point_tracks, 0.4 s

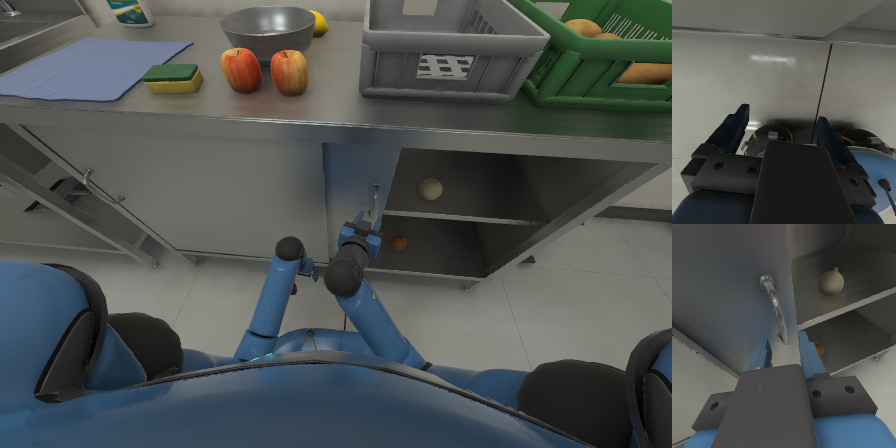R 91 -12 610, 35 -51 79, 93 30 -21, 40. L -122 181 808, 2 49 87, 98 18 -12, 94. Camera 1135, 0 -57 -82
0: (356.4, 244.7, 0.516)
1: (357.9, 215.5, 0.616)
2: (379.0, 222.0, 0.604)
10: (295.5, 261.8, 0.704)
11: (316.4, 276.5, 0.801)
12: (286.1, 269.9, 0.815)

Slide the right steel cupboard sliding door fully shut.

0: (358.6, 239.7, 0.531)
1: (359.7, 212.0, 0.632)
2: (380.3, 218.3, 0.619)
